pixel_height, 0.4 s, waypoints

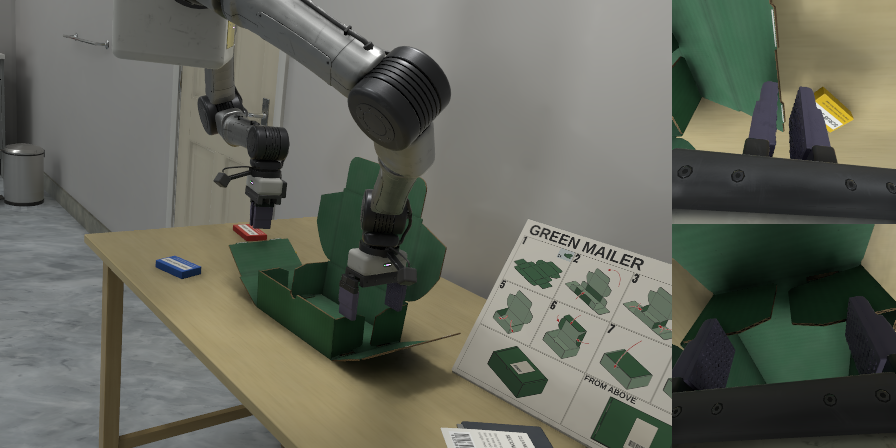R 115 454 1111, 1 100 0, -81 1 -59, 94. L -119 413 1422, 0 100 -3, -40 3 92, 14. Base. Camera 542, 3 27 96, 99 -11 0

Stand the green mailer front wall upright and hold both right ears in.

R369306086500500500499 L254218128504474500500 B500500500
